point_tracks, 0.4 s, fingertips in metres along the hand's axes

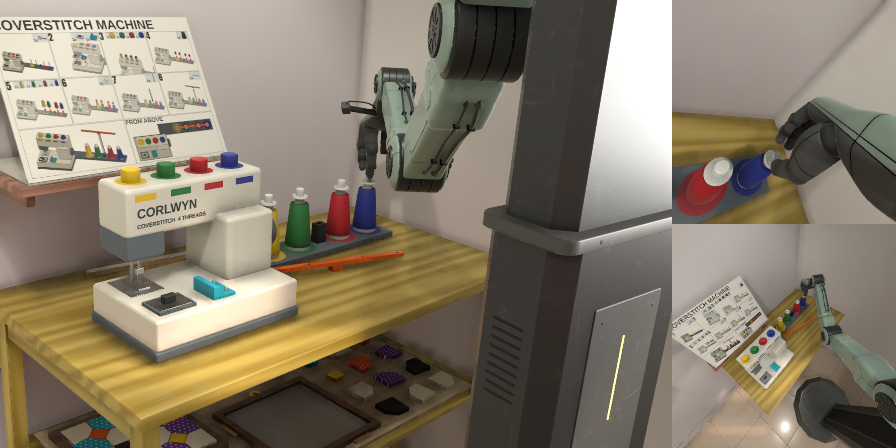R 77 -135 1847, -6 91 40, -8 -41 91, 27, tips 19 33 149, 30 79 150, 9 79 150, -13 49 79. Base. Camera 615, 6 -95 -31
0: (371.7, 116.9, 1.799)
1: (368.8, 169.3, 1.826)
2: (366.3, 162.5, 1.869)
3 thumb: (0.019, 0.033, 0.149)
4 index: (0.030, 0.079, 0.150)
5 middle: (0.009, 0.079, 0.150)
6 ring: (-0.013, 0.049, 0.079)
base: (0.000, 0.000, 0.000)

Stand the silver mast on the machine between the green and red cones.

0: (372.2, 110.5, 1.794)
1: (369.3, 163.2, 1.821)
2: (366.8, 156.5, 1.864)
3 thumb: (0.019, 0.033, 0.148)
